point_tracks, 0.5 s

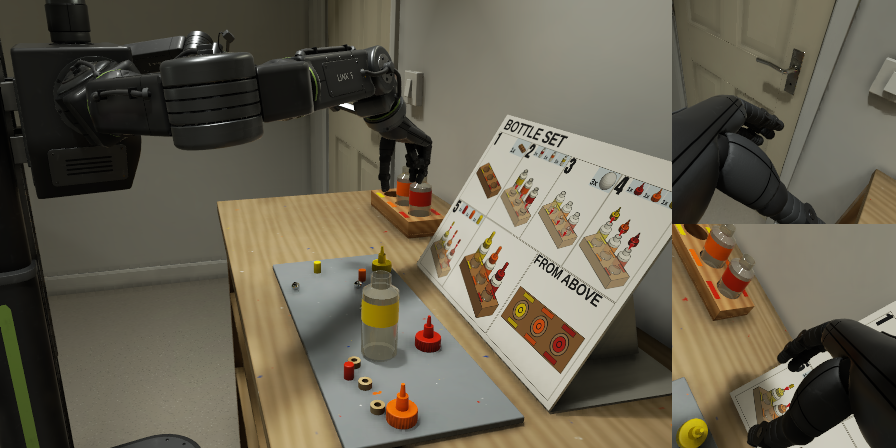R 107 -72 932, 2 94 33, 75 -23 62, 60, tips 13 3 105, 20 75 106, 6 75 105, -9 34 55, -18 33 50. L -169 -349 1468, 75 67 -5, -33 31 -89, 81, tips 13 10 103, 18 -89 104, 3 -90 105, -11 -90 102, -24 -88 86. Base. Camera 406, 0 -94 -33
0: (401.8, 105.4, 0.893)
1: (383.5, 184.0, 0.907)
2: (416.4, 175.0, 0.957)
3: (0.013, 0.003, 0.105)
4: (0.020, 0.075, 0.106)
5: (0.006, 0.075, 0.105)
6: (-0.009, 0.034, 0.055)
7: (-0.018, 0.033, 0.050)
10: (235.4, 57.6, 1.474)
11: (260.9, 89.8, 1.423)
12: (277.9, 86.0, 1.513)
13: (0.013, 0.010, 0.103)
14: (0.018, -0.089, 0.104)
15: (0.003, -0.090, 0.105)
16: (-0.011, -0.090, 0.102)
17: (-0.024, -0.088, 0.086)
base: (0.000, 0.000, 0.000)

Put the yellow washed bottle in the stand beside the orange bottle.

0: (395.4, 115.1, 0.759)
1: (373.1, 206.9, 0.774)
2: (412.0, 195.4, 0.824)
5: (0.006, 0.076, 0.105)
7: (-0.017, 0.033, 0.050)
10: (235.4, 57.6, 1.473)
11: (260.9, 89.8, 1.423)
12: (277.9, 86.0, 1.513)
